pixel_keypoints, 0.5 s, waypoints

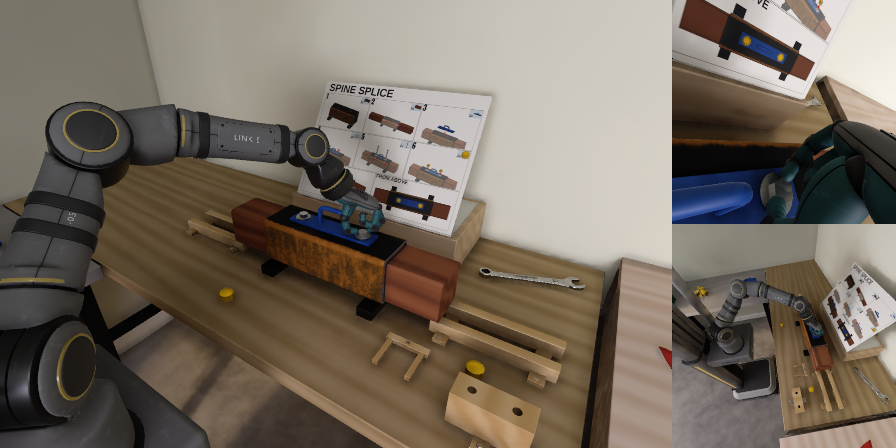R 54 22 776, 1 88 48, 99 -6 10, 8, tips 13 25 90, 15 52 91, 5 37 53. Base. Camera 1348, -2 -88 -48

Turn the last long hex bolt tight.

R528429501525519484528507517t499495500i500503500m500500500 B500500500
